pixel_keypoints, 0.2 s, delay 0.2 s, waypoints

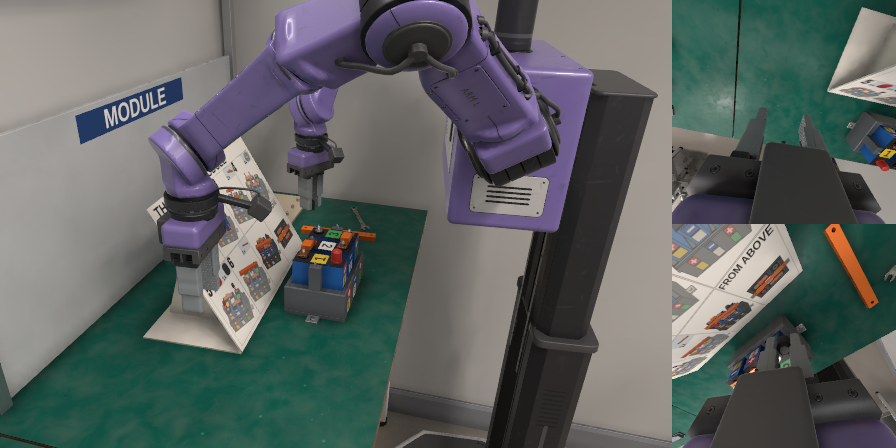R -56 -49 1179, -3 90 44, 68 -30 67, 19. L -189 95 758, -3 90 44, 18 -42 89, 46. Base. Camera 1435, 3 -90 -44

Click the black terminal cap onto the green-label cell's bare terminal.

R482402463478486468484481459 L358485501374582501356620501 B500500501
